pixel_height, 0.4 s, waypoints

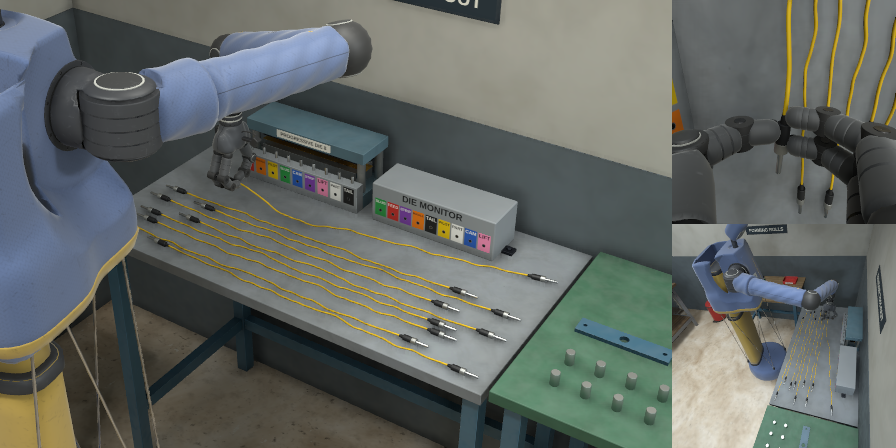R -264 1353 2270, 0 100 -2, -57 -1 -82, 4, tips 0 -15 157, 15 11 159, -15 13 159. Base. Camera 1414, 0 55 84, 100 0 0

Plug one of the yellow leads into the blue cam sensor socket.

R249179071495563498496t500516490i500486491m500485491 B500500500
